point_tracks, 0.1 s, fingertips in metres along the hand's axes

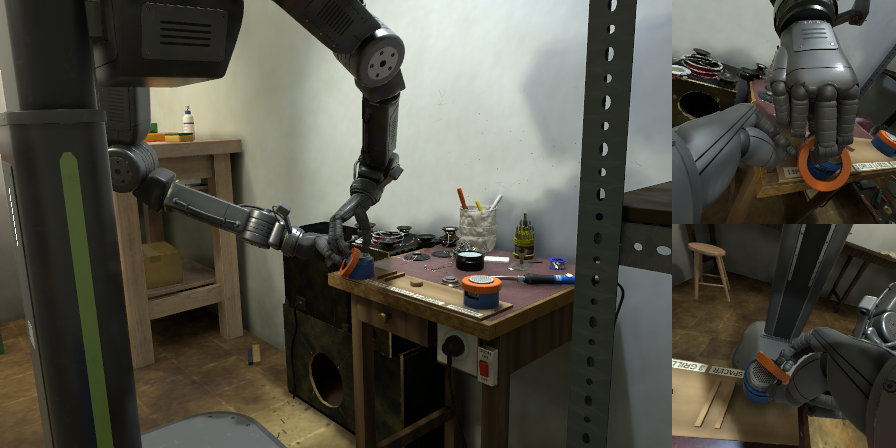R 35 51 1020, 18 96 -21, -93 9 -36, 25, tips 13 19 104, 20 56 105, 5 57 105, -8 34 54, -18 33 49. L 27 80 1048, 61 54 -58, -74 15 -65, 0, tips 9 -41 101, 16 -35 103, 5 -37 55, -8 -36 48, -19 -35 44. Base. Camera 858, -4 -98 -19
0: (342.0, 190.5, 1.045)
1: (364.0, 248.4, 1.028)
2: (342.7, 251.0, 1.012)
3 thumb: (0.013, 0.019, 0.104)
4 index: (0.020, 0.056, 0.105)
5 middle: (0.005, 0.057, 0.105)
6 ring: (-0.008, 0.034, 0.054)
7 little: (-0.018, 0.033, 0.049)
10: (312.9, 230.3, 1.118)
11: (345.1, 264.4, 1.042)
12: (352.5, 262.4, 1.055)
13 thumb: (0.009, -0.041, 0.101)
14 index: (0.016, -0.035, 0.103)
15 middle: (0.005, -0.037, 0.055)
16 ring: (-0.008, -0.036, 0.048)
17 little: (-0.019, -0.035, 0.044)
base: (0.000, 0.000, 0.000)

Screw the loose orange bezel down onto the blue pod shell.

0: (342.0, 190.7, 1.045)
1: (359.7, 249.2, 1.024)
2: (347.2, 250.7, 1.015)
3 thumb: (0.013, 0.024, 0.103)
4 index: (0.019, 0.052, 0.104)
5 middle: (0.005, 0.054, 0.104)
6 ring: (-0.008, 0.034, 0.053)
7 little: (-0.018, 0.033, 0.047)
10: (312.8, 230.3, 1.118)
11: (345.0, 264.5, 1.042)
12: (352.4, 262.5, 1.055)
13 thumb: (0.015, -0.055, 0.095)
14 index: (0.018, -0.021, 0.095)
15 middle: (0.005, -0.038, 0.053)
16 ring: (-0.008, -0.036, 0.047)
17 little: (-0.018, -0.035, 0.043)
